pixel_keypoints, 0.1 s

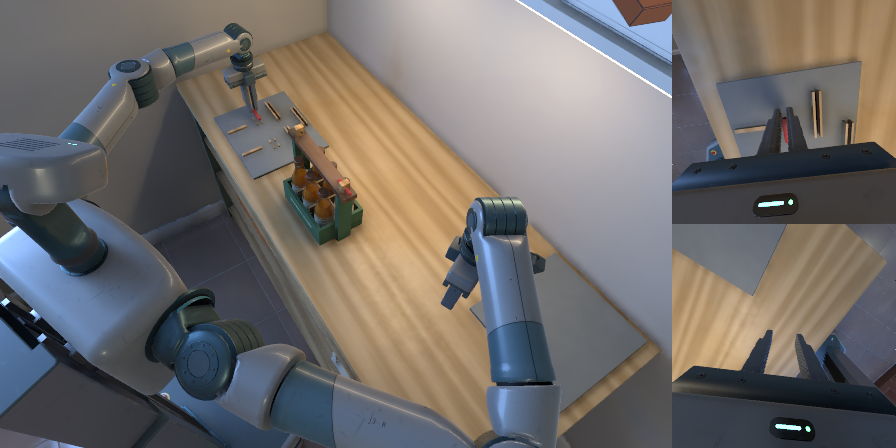R 238 139 842, -1 56 83, -58 67 -46, 42. L -292 -406 1454, 0 55 83, 85 -44 29, 10. Base. Camera 1034, 0 -56 -83

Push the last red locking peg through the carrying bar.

R633559500 L412271456421315458415318460 B500500500
